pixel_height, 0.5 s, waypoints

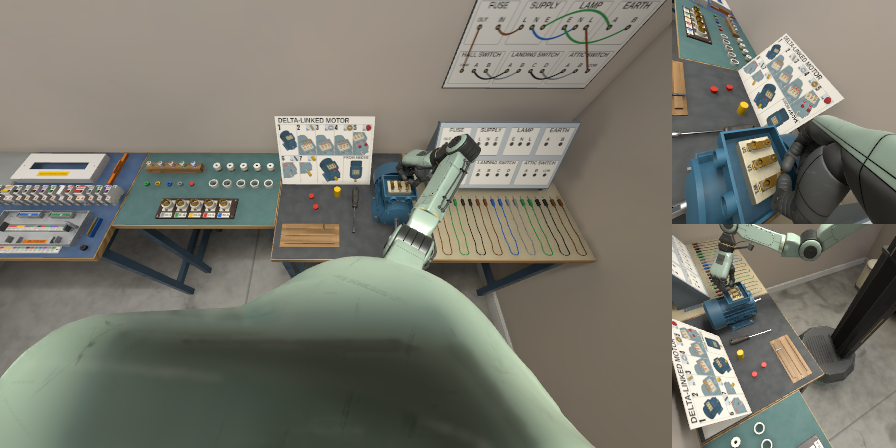R 276 723 587, 2 100 -3, -61 4 79, 0, tips 22 44 128, 25 67 131, 8 53 87, -14 50 77. Base. Camera 914, 0 88 48, 100 0 0

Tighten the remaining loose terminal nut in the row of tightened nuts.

R406180190t489500500i510500500m500500500r500500499 B500500500
